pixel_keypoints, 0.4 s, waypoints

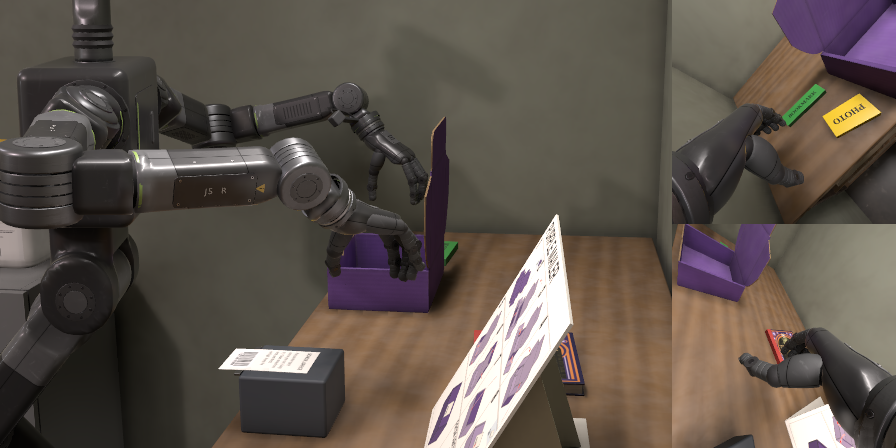R 55 77 1442, 18 92 35, 74 -36 57, 42, tips 76 28 109, 21 85 125, 4 85 126, -12 86 122, -27 92 108. L 120 -58 2211, 2 98 22, -89 -8 46, 80, tips 15 1 124, 21 -94 126, 4 -94 125, -13 -95 121, -28 -96 107. Base. Camera 1398, -2 -97 -22

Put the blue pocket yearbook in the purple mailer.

R592486522593618524629595512t514505489i500500500m500500500r500499500l499503498 L556373500534455500580461499t500500500i500500500m500500500r500500500l500500500 B500499500
